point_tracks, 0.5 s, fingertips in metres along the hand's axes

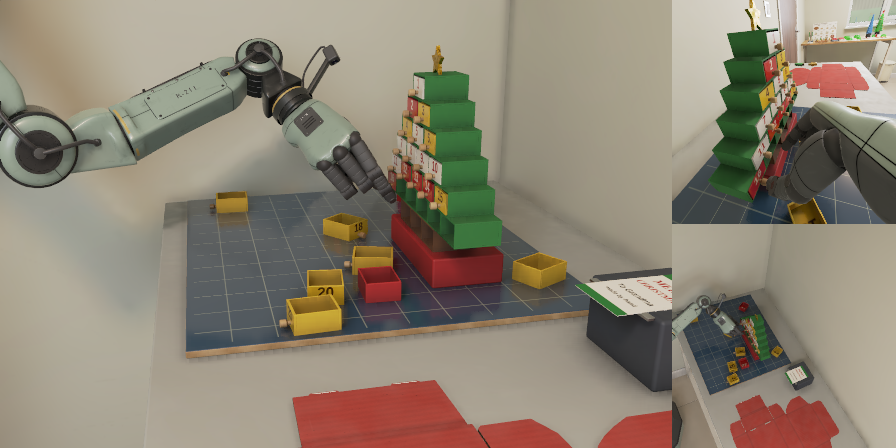R 66 -56 1029, 64 69 35, 18 30 -93, 29, tips 19 23 149, 20 90 150, 8 52 90, -13 49 79. Base. Camera 363, -1 -95 -31
0: (327.5, 125.4, 0.987)
1: (375.8, 181.0, 1.052)
2: (383.9, 189.4, 1.006)
3 thumb: (0.019, 0.023, 0.149)
4 index: (0.020, 0.090, 0.150)
5 middle: (0.008, 0.052, 0.090)
6 ring: (-0.013, 0.049, 0.079)
base: (0.000, 0.000, 0.000)

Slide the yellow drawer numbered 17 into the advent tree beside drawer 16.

0: (311.3, 129.0, 0.976)
1: (361.7, 185.3, 1.039)
2: (368.4, 194.1, 0.993)
3 thumb: (0.020, 0.023, 0.149)
4 index: (0.019, 0.090, 0.150)
6 ring: (-0.013, 0.048, 0.079)
